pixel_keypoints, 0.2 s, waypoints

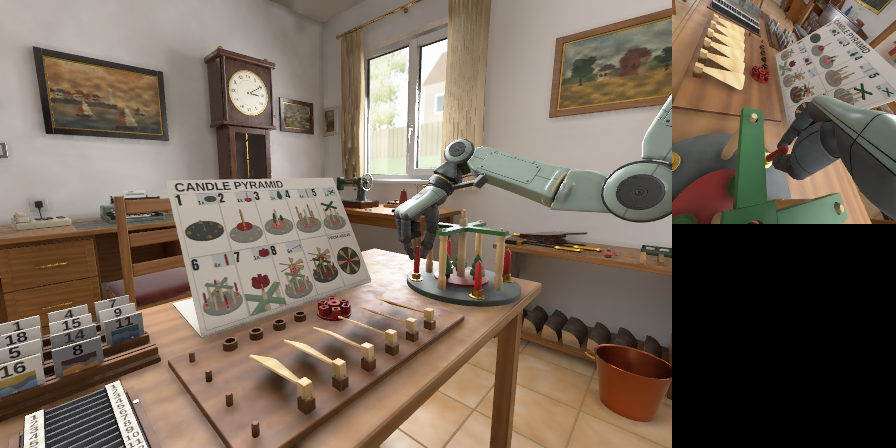R 198 70 770, 2 99 16, -98 5 -18, 1, tips 20 40 148, 22 68 150, 8 54 76, -13 51 68. Camera 273, -1 -99 -16

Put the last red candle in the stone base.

R580473501582544500576544502t502516495i503485494m500499500r500500500
